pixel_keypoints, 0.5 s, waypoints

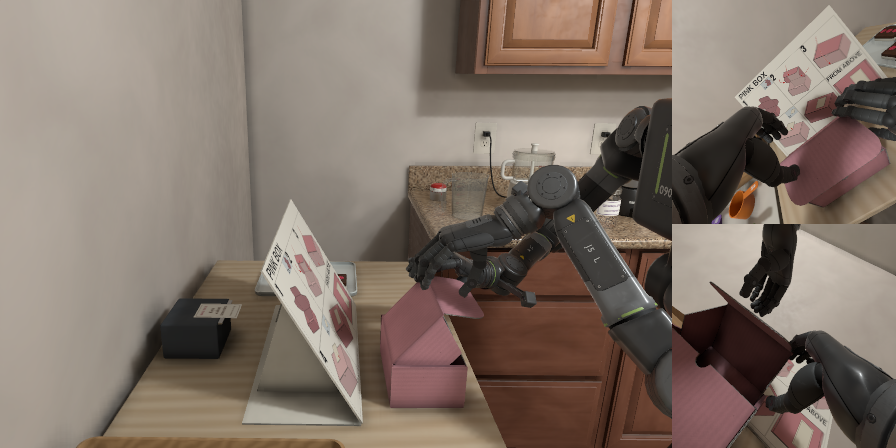R 171 130 969, -85 49 -18, -32 -77 -56, 70, tips 15 4 124, 21 90 125, 4 89 125, -13 90 122, -27 91 108. L 182 99 829, -25 92 31, 96 27 -4, 51, tips 15 -14 124, 21 -81 126, 4 -80 125, -12 -82 122, -28 -84 110. Base. Camera 540, 0 -96 -29

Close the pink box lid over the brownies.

R633541509590608508580564511t500501500i500500500m500500500r500500500l500500500 L628512549628614547586597547t500503500i500500500m500499500l500500500 B499501500
